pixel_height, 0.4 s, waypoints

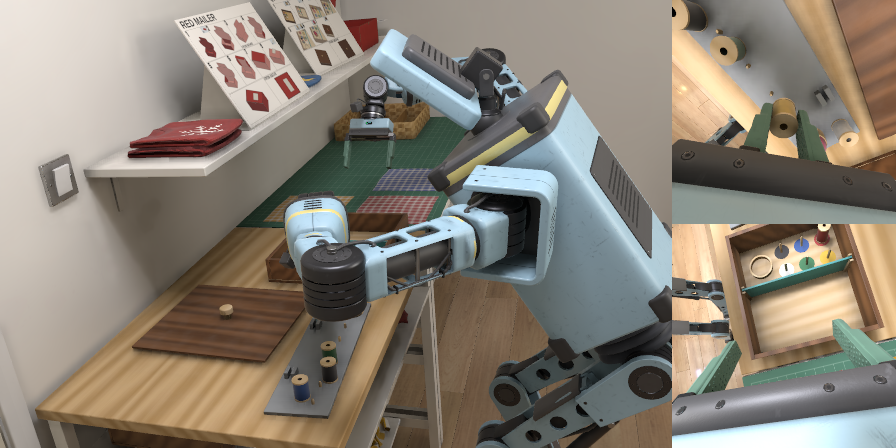R 27 536 1759, -21 83 -52, -93 0 36, 110. L -85 662 1222, 0 100 1, -44 -1 90, 28. Base. Camera 749, -4 37 93, 99 11 0

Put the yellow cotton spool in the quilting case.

R367163212 L328296103500500500494
